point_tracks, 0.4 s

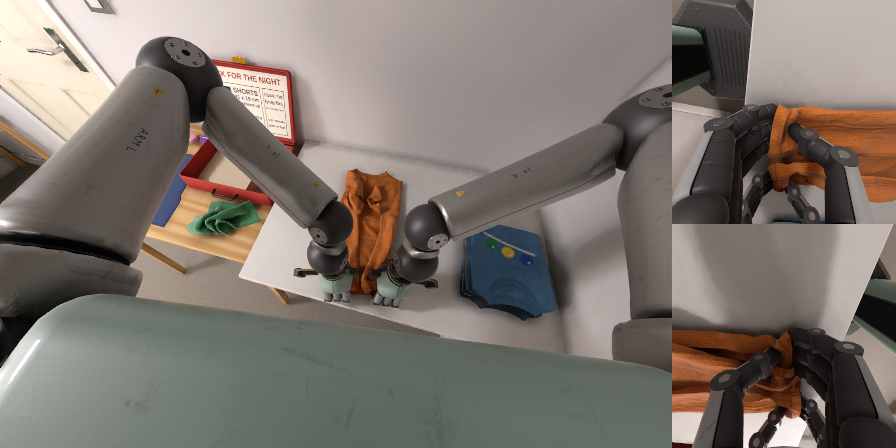R 124 172 632, -9 45 89, -10 88 -46, 11, tips 0 -13 143, 23 16 145, 0 15 146, -23 15 146. L 12 164 637, 12 47 88, 9 -88 46, 9, tips 0 13 143, 23 -16 145, 0 -14 146, -23 -15 146. Base. Camera 651, 0 -51 -86
0: (394.8, 275.3, 0.525)
1: (380.8, 281.0, 0.639)
2: (380.8, 292.5, 0.625)
3: (0.000, -0.013, 0.143)
4: (0.023, 0.016, 0.145)
5: (0.000, 0.015, 0.146)
6: (-0.023, 0.015, 0.146)
10: (334.2, 270.4, 0.531)
11: (339.8, 277.8, 0.643)
12: (339.0, 288.6, 0.630)
13: (0.000, 0.013, 0.143)
14: (0.023, -0.016, 0.145)
15: (0.000, -0.014, 0.146)
16: (-0.023, -0.015, 0.146)
base: (0.000, 0.000, 0.000)

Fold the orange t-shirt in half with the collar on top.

0: (394.8, 275.4, 0.527)
1: (380.8, 283.0, 0.638)
2: (380.8, 290.4, 0.629)
3: (0.000, 0.005, 0.135)
4: (0.023, 0.005, 0.142)
5: (0.000, 0.005, 0.142)
6: (-0.023, 0.004, 0.142)
10: (334.1, 270.6, 0.533)
11: (339.8, 279.5, 0.643)
12: (339.2, 286.9, 0.634)
13: (0.000, -0.006, 0.134)
14: (0.023, -0.006, 0.143)
15: (0.000, -0.002, 0.142)
16: (-0.023, -0.003, 0.142)
